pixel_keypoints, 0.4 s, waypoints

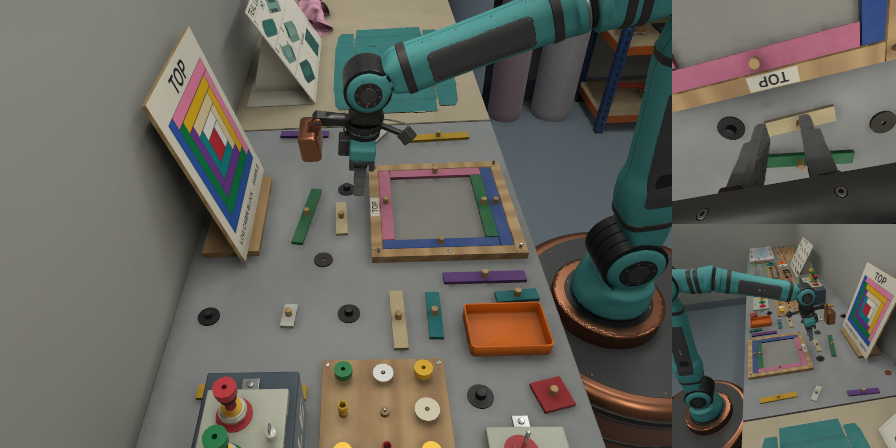R 47 -81 1108, -3 74 67, -3 67 -74, 30. Camera 767, -6 -74 -67

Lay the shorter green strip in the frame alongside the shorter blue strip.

R476380516474442514473464515
